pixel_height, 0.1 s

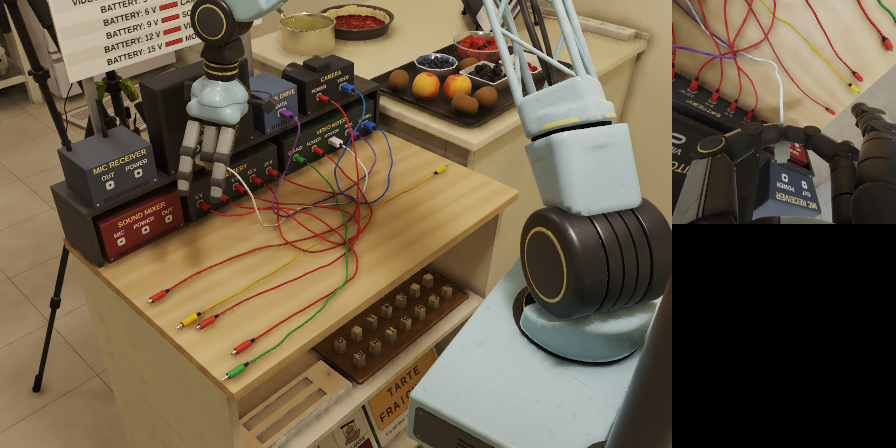R -224 634 1068, -13 99 -5, -19 -7 -98, 0, tips 0 -13 158, 30 96 175, 0 7 161, -30 95 176. Camera 832, 0 59 81, 100 0 0

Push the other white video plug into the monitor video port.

R226159198500520499500t500515489i500500500m500475481r500501500
